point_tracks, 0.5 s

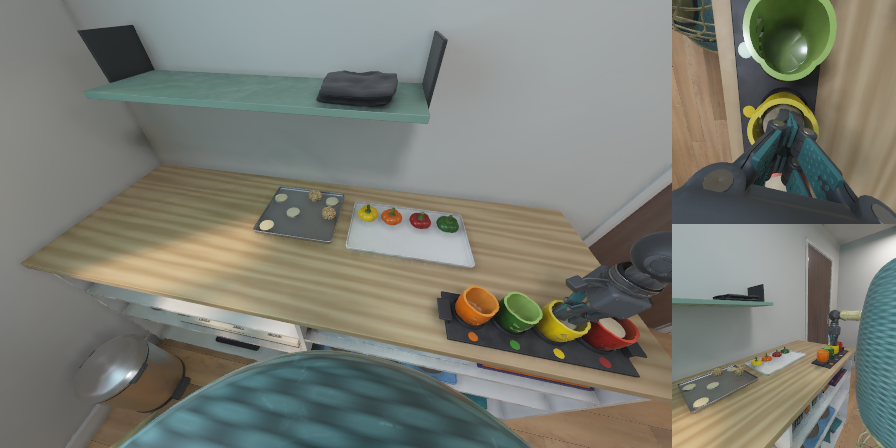R 554 217 531, 0 70 71, 44 -64 63, 0. Base. Head 11 45. Camera 1438, 0 -70 -71
0: (613.3, 289.5, 0.446)
1: (569.7, 318.2, 0.525)
2: (567.8, 310.7, 0.537)
base: (0.000, 0.000, 0.000)
head: (0.188, 0.793)

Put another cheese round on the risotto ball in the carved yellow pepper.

0: (618.5, 286.4, 0.437)
1: (573.4, 316.1, 0.516)
2: (571.5, 308.4, 0.529)
